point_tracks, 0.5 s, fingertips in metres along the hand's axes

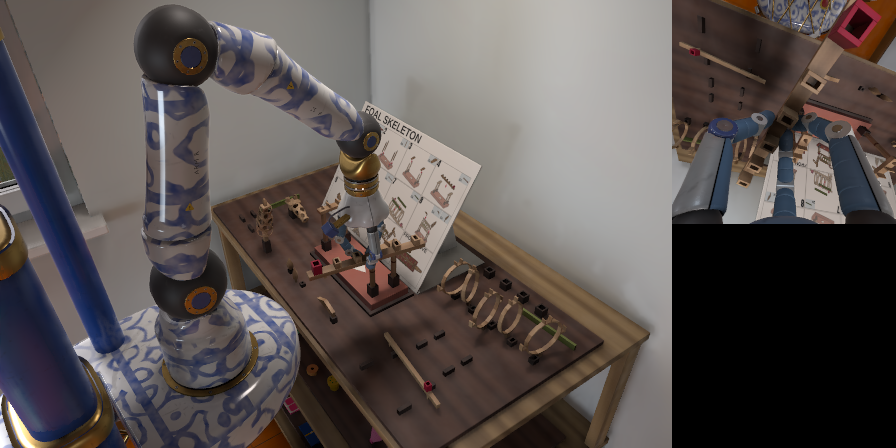R 57 60 1009, 8 81 58, -34 -52 78, 15, tips 0 -20 147, 11 8 144, -10 8 145. Base. Camera 833, -6 -82 -57
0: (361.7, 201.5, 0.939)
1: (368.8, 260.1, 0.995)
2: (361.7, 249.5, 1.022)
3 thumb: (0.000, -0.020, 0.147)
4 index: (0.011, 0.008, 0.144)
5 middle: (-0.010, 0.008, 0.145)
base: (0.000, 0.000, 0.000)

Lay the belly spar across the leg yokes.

0: (358.4, 189.7, 0.973)
1: (365.8, 244.1, 1.036)
2: (358.5, 239.8, 1.049)
3 thumb: (0.000, -0.012, 0.143)
4 index: (0.007, 0.004, 0.142)
5 middle: (-0.006, 0.002, 0.142)
